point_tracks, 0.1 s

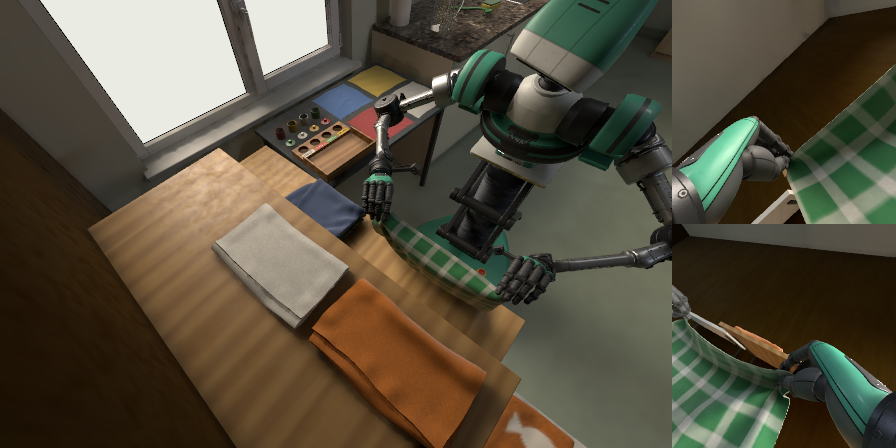R 123 -19 790, -10 98 -17, -12 -19 -98, 0, tips 16 52 123, 22 63 126, 3 45 125, -13 47 121, -28 49 109. L 351 144 637, -73 57 -37, 20 69 69, 0, tips 13 -49 122, 22 -52 126, 2 -51 127, -12 -47 122, -28 -49 109. Base. Camera 949, -6 -58 -81
0: (385.2, 171.9, 0.811)
1: (382.0, 216.4, 0.800)
2: (382.2, 214.8, 0.781)
3: (0.016, 0.052, 0.123)
4: (0.022, 0.063, 0.126)
5: (0.003, 0.045, 0.125)
6: (-0.013, 0.047, 0.121)
7: (-0.028, 0.049, 0.109)
10: (530.5, 256.6, 0.681)
11: (501.3, 294.2, 0.644)
12: (503.0, 289.1, 0.630)
13: (0.013, -0.049, 0.122)
14: (0.022, -0.052, 0.126)
15: (0.002, -0.051, 0.127)
16: (-0.012, -0.047, 0.122)
17: (-0.028, -0.049, 0.109)
base: (0.000, 0.000, 0.000)

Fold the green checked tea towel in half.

0: (382.4, 176.0, 0.816)
1: (379.0, 220.3, 0.804)
2: (379.2, 218.7, 0.784)
3: (0.018, 0.067, 0.116)
4: (0.020, 0.049, 0.121)
5: (0.005, 0.040, 0.122)
6: (-0.013, 0.047, 0.122)
10: (526.3, 261.4, 0.685)
11: (497.1, 299.2, 0.648)
12: (498.8, 294.2, 0.634)
13: (0.017, -0.062, 0.116)
14: (0.020, -0.037, 0.120)
15: (0.005, -0.041, 0.122)
17: (-0.028, -0.050, 0.109)
